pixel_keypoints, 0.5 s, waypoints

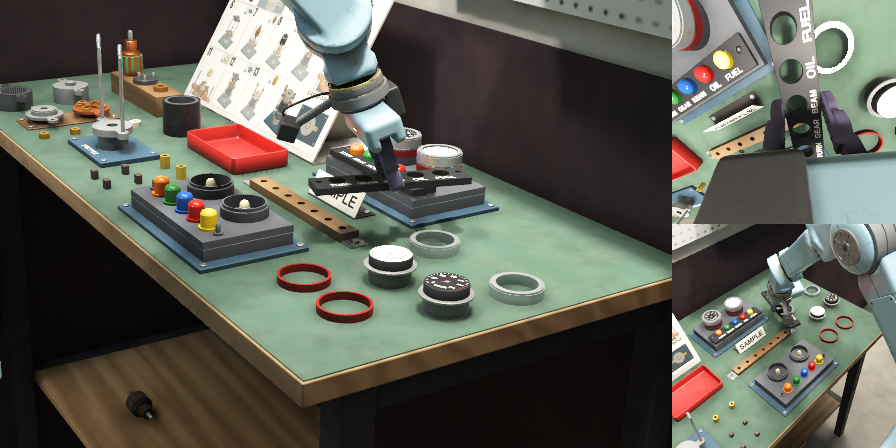R 57 -66 1325, 31 85 43, 26 36 -90, 36. Camera 496, 3 -93 -36

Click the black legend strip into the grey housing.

R422255509457398479451405503
